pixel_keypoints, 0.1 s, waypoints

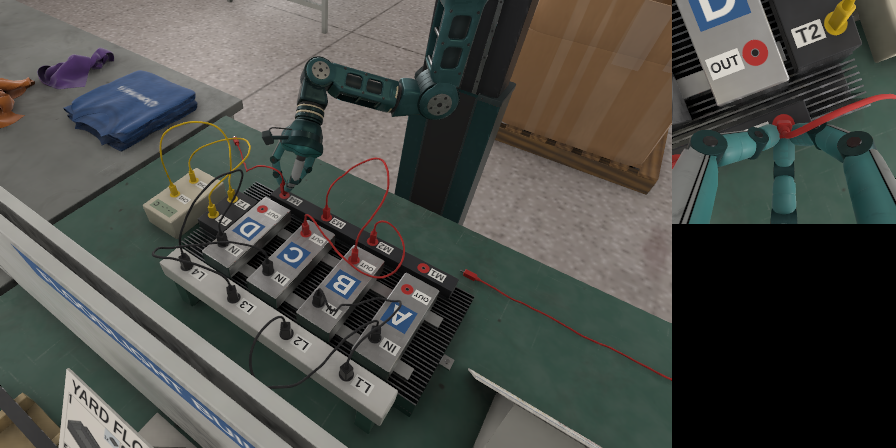R -109 -92 959, -34 77 54, -12 -61 78, 1, tips 0 -13 150, 12 7 150, -1 0 149. Base. Camera 769, 3 -67 -74

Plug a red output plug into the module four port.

R467373505452448495452434513t501526482i469475469m517489486 B500500500
